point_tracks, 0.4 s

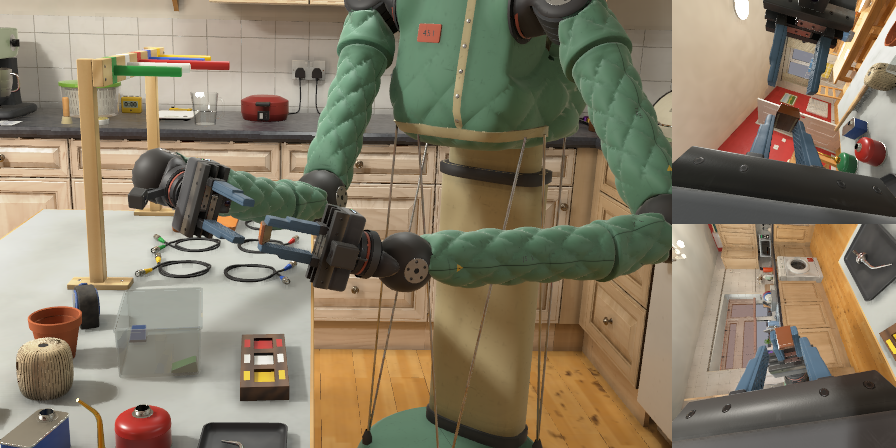R -136 -7 1093, 68 33 -66, -28 94 19, 44. L -88 15 1055, -90 -20 -38, -28 94 18, 26. Camera 529, 2 -97 -26
0: (190.6, 192.1, 1.172)
1: (244.0, 196.6, 1.087)
2: (232.5, 239.6, 1.099)
10: (349.5, 250.1, 1.101)
11: (265.7, 249.9, 1.060)
12: (274.8, 217.8, 1.051)

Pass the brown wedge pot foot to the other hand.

0: (190.7, 191.4, 1.173)
1: (244.0, 196.0, 1.088)
2: (232.5, 238.9, 1.100)
10: (347.3, 249.3, 1.102)
11: (265.9, 240.0, 1.059)
12: (269.8, 226.2, 1.055)
